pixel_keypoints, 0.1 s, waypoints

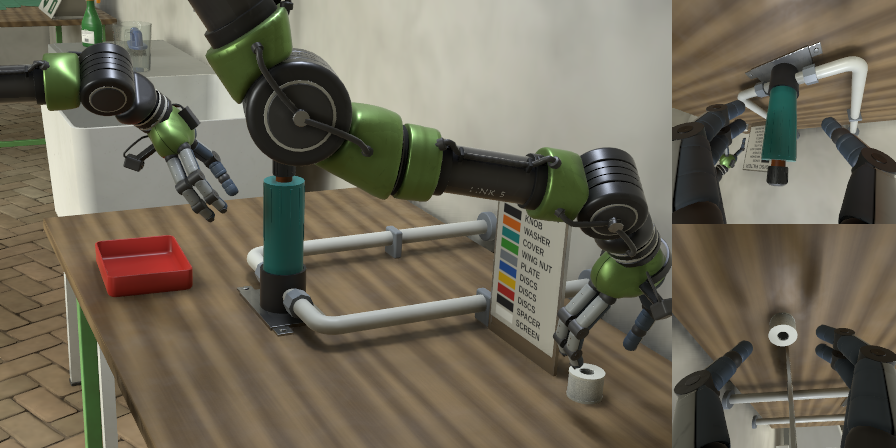R 320 145 1209, -13 83 54, -92 10 -38, 70, tips 0 -44 145, 12 43 147, -12 43 147. L -166 -39 1454, 59 79 17, 14 -31 94, 84, tips 0 51 145, 12 -50 147, -12 -50 147. Base. Camera 594, 3 -95 -32

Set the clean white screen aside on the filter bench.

R790568507789678506732694507t500504500i500496500m500496500 L334358500393442502376474499t500500501i500500500m500500500 B500500500
